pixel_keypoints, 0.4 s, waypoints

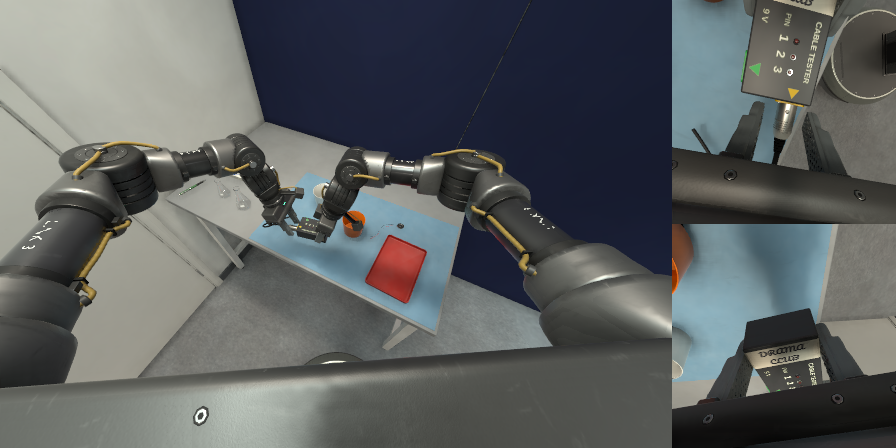R -46 24 739, -29 49 82, -28 78 -57, 60. L -144 8 745, 29 63 72, -28 78 -56, 40. Base. Camera 1588, 0 -59 -81

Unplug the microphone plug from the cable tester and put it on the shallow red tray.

R495480499489496496482522503 L440466504456507519458500489 B500500500
